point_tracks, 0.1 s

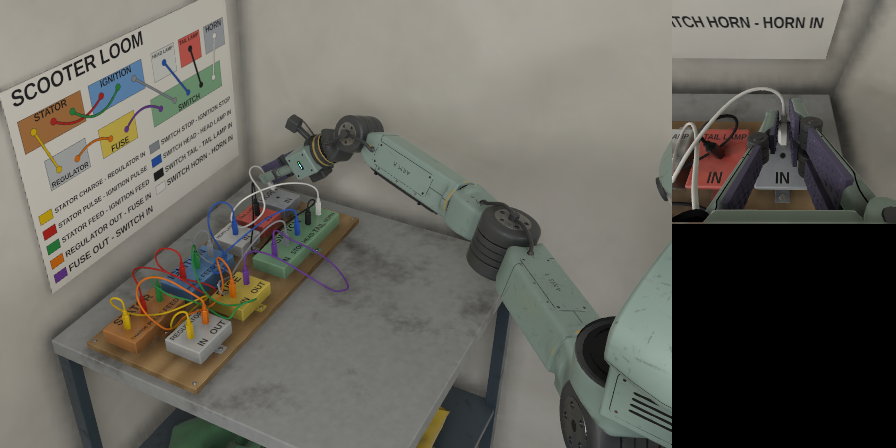R -133 -99 1601, -71 26 65, 48 -49 73, 10. Base. Camera 892, -1 -83 -56
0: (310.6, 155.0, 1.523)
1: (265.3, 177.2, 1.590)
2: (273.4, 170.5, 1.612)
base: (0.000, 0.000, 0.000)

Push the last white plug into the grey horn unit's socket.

0: (310.2, 155.9, 1.523)
1: (266.4, 177.0, 1.594)
2: (271.7, 172.6, 1.608)
